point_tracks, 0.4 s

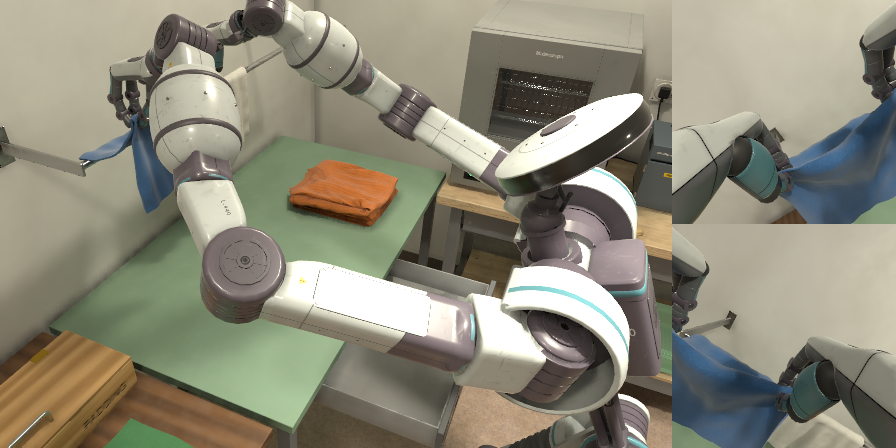R -318 -336 1339, -27 71 65, -87 -47 16, 0, tips 23 50 152, 30 70 154, 6 68 153. L -413 -221 1175, -26 71 65, 86 47 -17, 0, tips 21 -43 153, 29 -63 155, 6 -61 155. Base. Camera 1938, 1 -82 -57
0: (206.1, 32.3, 1.262)
1: (203.2, 81.6, 1.338)
2: (196.2, 77.9, 1.341)
3: (0.023, 0.050, 0.152)
4: (0.030, 0.070, 0.154)
5: (0.006, 0.068, 0.153)
10: (137.2, 63.5, 1.098)
11: (138.8, 117.8, 1.174)
12: (131.0, 113.5, 1.177)
13: (0.021, -0.043, 0.153)
14: (0.029, -0.063, 0.155)
15: (0.006, -0.061, 0.155)
base: (0.000, 0.000, 0.000)

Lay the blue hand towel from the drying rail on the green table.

0: (231.3, 39.4, 1.242)
1: (227.3, 89.4, 1.317)
2: (220.0, 85.7, 1.320)
3: (0.025, 0.074, 0.142)
4: (0.029, 0.052, 0.147)
5: (0.006, 0.062, 0.150)
10: (165.8, 73.3, 1.075)
11: (165.7, 128.3, 1.150)
12: (157.6, 124.1, 1.153)
13: (0.025, -0.072, 0.142)
14: (0.029, -0.043, 0.146)
15: (0.007, -0.052, 0.150)
base: (0.000, 0.000, 0.001)
